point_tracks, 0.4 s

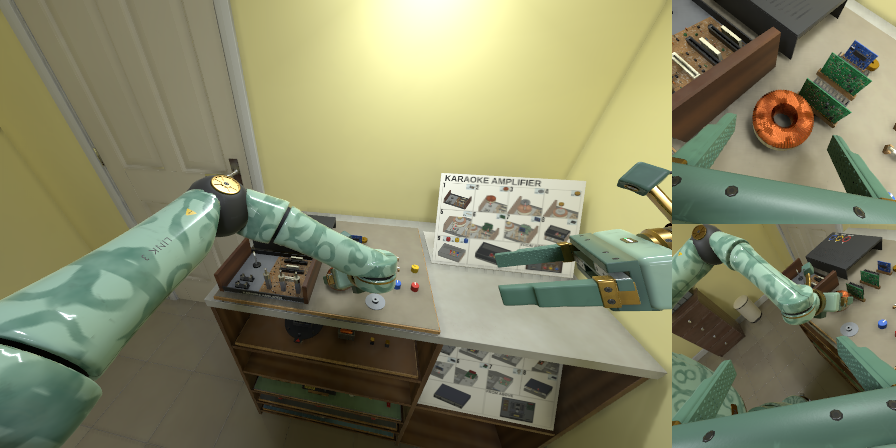R 223 65 297, -79 23 56, 53 -19 83, 110. L 26 139 633, -23 25 94, 94 -19 28, 100. Base. Head 22 33. Camera 1385, 0 -84 -54
0: (654.5, 260.1, 0.230)
1: (513.5, 295.7, 0.243)
2: (504.2, 257.6, 0.351)
10: (359.0, 271.3, 0.521)
11: (364.2, 268.3, 0.650)
12: (323.6, 279.2, 0.616)
base: (0.000, 0.000, 0.000)
head: (0.383, 0.572)

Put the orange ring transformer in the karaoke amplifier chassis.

0: (654.0, 260.0, 0.230)
1: (513.1, 295.6, 0.244)
2: (504.0, 257.5, 0.351)
10: (355.2, 272.2, 0.546)
11: (361.0, 269.1, 0.676)
12: (321.8, 279.6, 0.642)
